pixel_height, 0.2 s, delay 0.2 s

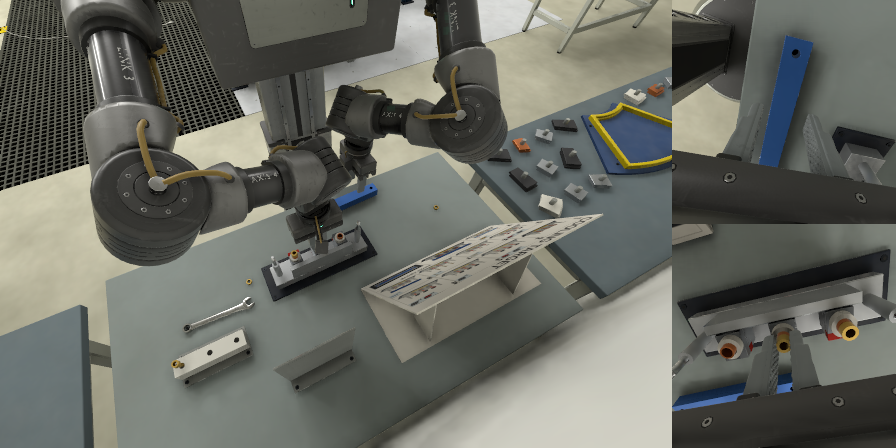R -51 632 344, 0 100 0, -90 0 -44, 13. L 49 657 552, 0 100 0, 47 0 -89, 42. Base. Camera 741, -1 85 53, 100 1 0

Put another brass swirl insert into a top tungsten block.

R317241109500500500529 L355181084
